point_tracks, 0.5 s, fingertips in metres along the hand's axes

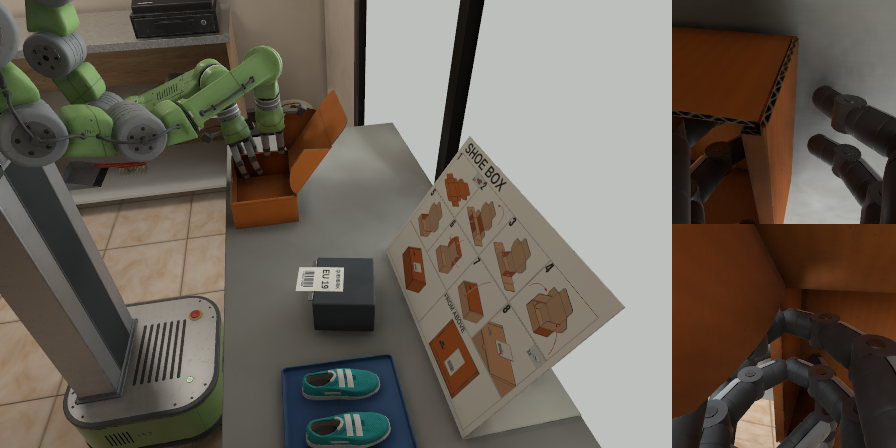R -166 -199 1159, -2 59 81, 18 80 -58, 0, tips 18 -4 144, 18 5 146, -18 6 146, -18 -3 145. L -228 -152 1197, 29 82 50, -15 -47 87, 34, tips 18 25 147, 18 -25 147, -18 -25 147, -18 25 147. Base. Camera 658, -2 -78 -63
0: (268.2, 112.2, 1.063)
1: (272.4, 145.6, 1.165)
2: (273.1, 150.8, 1.154)
3 thumb: (0.018, -0.004, 0.144)
4 index: (0.018, 0.005, 0.146)
5 middle: (-0.018, 0.006, 0.146)
6 ring: (-0.018, -0.003, 0.145)
10: (234.1, 127.4, 1.137)
11: (252.1, 164.4, 1.220)
12: (251.8, 171.5, 1.173)
13 thumb: (0.018, 0.025, 0.147)
14 index: (0.018, -0.025, 0.147)
15 middle: (-0.018, -0.025, 0.147)
16 ring: (-0.018, 0.025, 0.147)
base: (0.000, 0.000, 0.000)

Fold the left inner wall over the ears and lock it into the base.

0: (268.7, 112.5, 1.063)
1: (272.0, 146.4, 1.164)
2: (272.6, 151.6, 1.152)
3 thumb: (0.018, 0.018, 0.133)
4 index: (0.018, -0.026, 0.126)
5 middle: (-0.018, -0.027, 0.125)
6 ring: (-0.018, 0.027, 0.126)
10: (235.5, 127.7, 1.139)
11: (253.4, 164.6, 1.222)
12: (253.0, 171.7, 1.175)
15 middle: (-0.018, -0.025, 0.146)
16 ring: (-0.018, 0.025, 0.146)
